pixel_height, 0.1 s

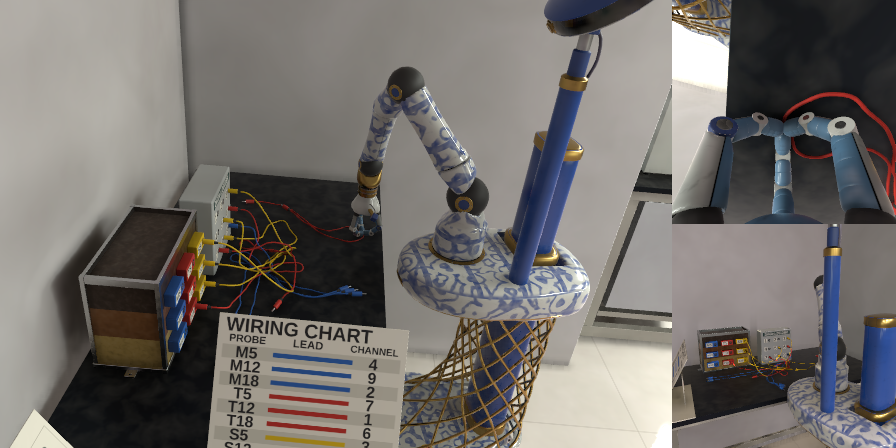R 160 990 1642, 0 100 0, -96 0 27, 0, tips 0 -9 133, 7 3 133, -8 3 133. Base. Camera 990, 4 50 86, 100 -7 0

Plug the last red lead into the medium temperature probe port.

R361234000500500500522t500488500i511507499m490507500
